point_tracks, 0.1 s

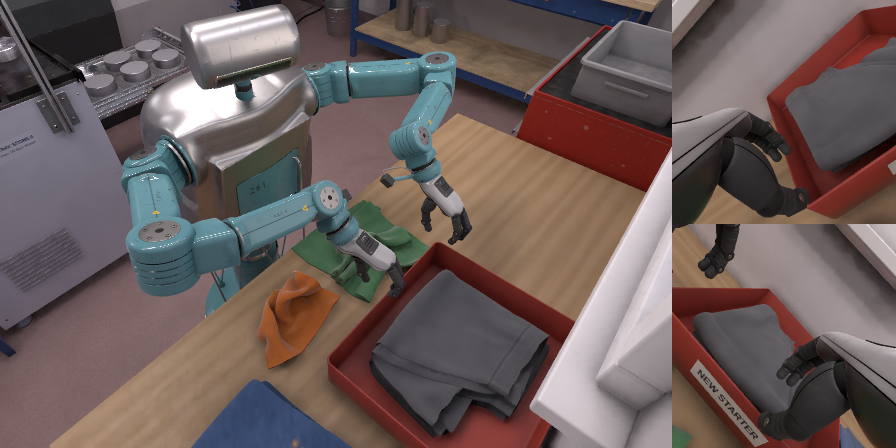R 88 120 861, 11 72 68, 85 29 -44, 46, tips 15 18 124, 21 78 125, 4 80 125. L 236 19 948, 4 72 69, -79 -41 47, 46, tips 16 -19 124, 21 -78 125, 4 -81 125. Base. Camera 867, 0 -68 -74
0: (374.9, 241.0, 0.779)
1: (363.5, 275.9, 0.875)
2: (392.2, 287.0, 0.846)
3: (0.015, 0.018, 0.124)
4: (0.021, 0.078, 0.125)
5: (0.004, 0.080, 0.125)
10: (446.8, 190.2, 0.865)
11: (426.2, 225.2, 0.964)
12: (452.5, 237.3, 0.933)
13: (0.016, -0.019, 0.124)
14: (0.021, -0.078, 0.125)
15: (0.004, -0.081, 0.125)
base: (0.000, 0.000, 0.000)

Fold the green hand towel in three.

0: (370.3, 232.2, 0.805)
1: (360.6, 267.1, 0.901)
2: (386.2, 276.8, 0.875)
3: (0.016, 0.025, 0.123)
4: (0.021, 0.073, 0.125)
5: (0.004, 0.077, 0.125)
10: (447.8, 185.2, 0.882)
11: (426.5, 219.7, 0.980)
12: (450.4, 229.8, 0.957)
13: (0.016, -0.020, 0.124)
14: (0.021, -0.075, 0.125)
15: (0.004, -0.079, 0.125)
